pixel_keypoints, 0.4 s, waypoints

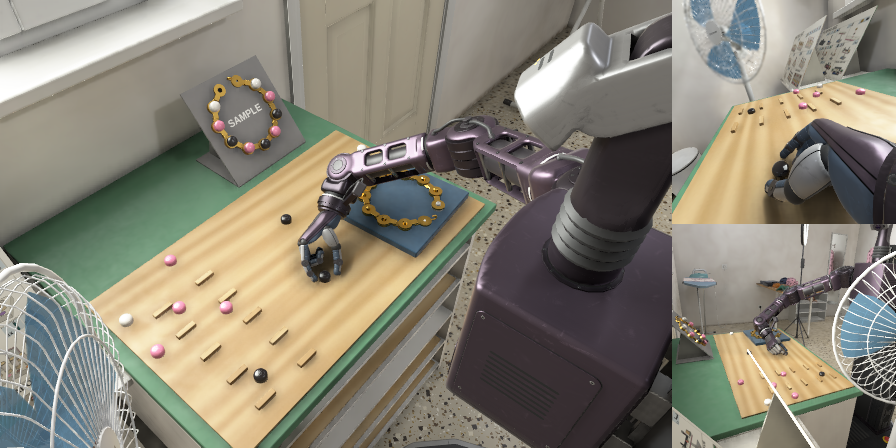R -21 91 997, 26 96 -7, -94 24 -23, 19, tips 12 17 104, 13 61 105, 6 36 62, -8 34 56, -18 33 54. Base. Camera 793, 0 -70 -71

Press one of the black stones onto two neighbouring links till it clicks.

R470464475498554482477563482t500500500i500500500m500500500r500500500l500500498 B500500500
